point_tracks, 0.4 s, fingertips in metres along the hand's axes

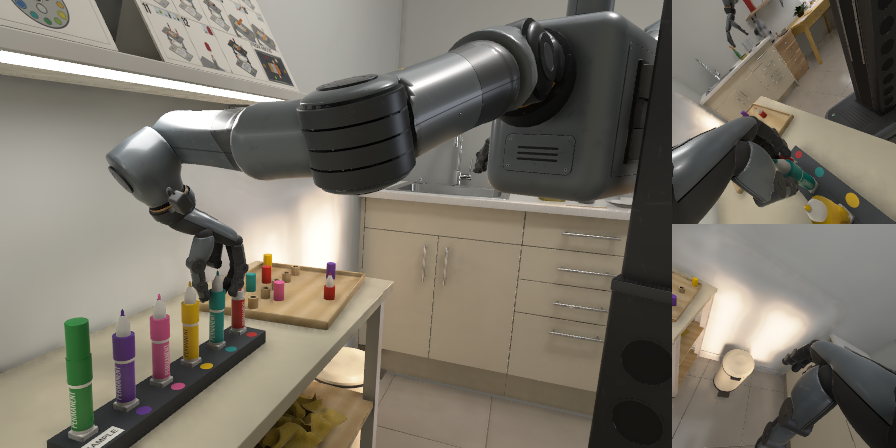R 442 -147 1301, -4 98 19, -70 -16 70, 96, tips 17 -13 122, 29 106 123, 6 107 125, -18 107 121. L -185 101 739, -4 98 18, -67 11 -74, 26, tips 17 -26 124, 26 -71 125, 6 -67 124, -14 -43 57. Base. Camera 358, 4 -98 -18
0: (501.6, 124.0, 1.278)
1: (517.6, 170.7, 1.261)
2: (477.7, 167.3, 1.341)
3 thumb: (0.017, -0.013, 0.122)
4 index: (0.029, 0.106, 0.123)
5 middle: (0.006, 0.107, 0.125)
6 ring: (-0.018, 0.107, 0.121)
10: (215.3, 211.6, 0.717)
11: (202.7, 291.4, 0.721)
12: (228.2, 285.1, 0.756)
13 thumb: (0.017, -0.026, 0.124)
14 index: (0.026, -0.071, 0.125)
15 middle: (0.006, -0.067, 0.124)
16 ring: (-0.014, -0.043, 0.057)
base: (0.000, 0.000, 0.000)

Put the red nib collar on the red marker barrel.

0: (501.7, 124.0, 1.278)
1: (517.7, 170.7, 1.260)
2: (477.8, 167.3, 1.341)
10: (215.1, 209.6, 0.717)
11: (205.0, 291.0, 0.715)
12: (225.5, 281.8, 0.762)
13 thumb: (0.017, -0.022, 0.124)
15 middle: (0.006, -0.071, 0.125)
16 ring: (-0.013, -0.041, 0.066)
